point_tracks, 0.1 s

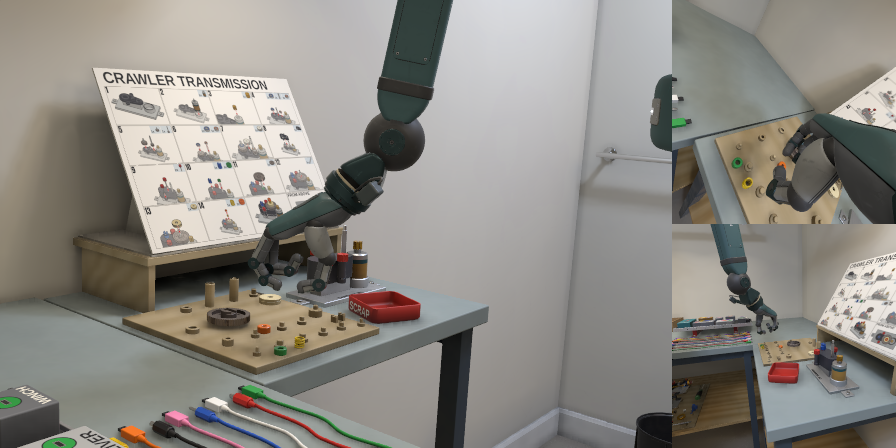R -60 90 1015, -9 99 11, -97 -11 22, 9, tips 18 30 107, 18 64 108, 7 44 74. Base. Camera 336, 5 -98 -17
0: (296.3, 199.9, 1.002)
1: (299.3, 294.4, 1.011)
2: (277.4, 291.4, 1.018)
3: (0.018, 0.030, 0.107)
4: (0.018, 0.064, 0.108)
5: (0.007, 0.044, 0.074)
base: (0.000, 0.000, 0.000)

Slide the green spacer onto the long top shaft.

0: (290.2, 217.9, 0.972)
1: (293.2, 315.1, 0.982)
2: (270.2, 312.1, 0.987)
